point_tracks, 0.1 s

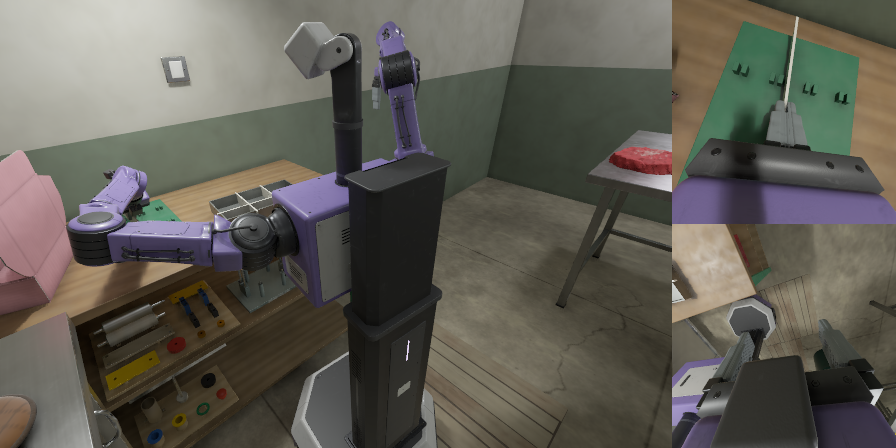R 188 -440 1175, 4 86 50, 82 -31 48, 94. L -683 -32 1071, -48 42 78, 68 -39 62, 3. Base. Camera 537, -4 -86 -50
0: (387.9, 66.3, 1.114)
1: (374.5, 104.8, 1.148)
2: (397.8, 100.6, 1.202)
10: (129.2, 196.2, 0.978)
11: (133.5, 212.2, 1.078)
12: (126.2, 214.8, 1.064)
base: (0.000, 0.000, 0.000)

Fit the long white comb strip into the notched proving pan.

10: (128.4, 194.5, 0.975)
11: (132.5, 210.9, 1.075)
12: (126.0, 213.1, 1.062)
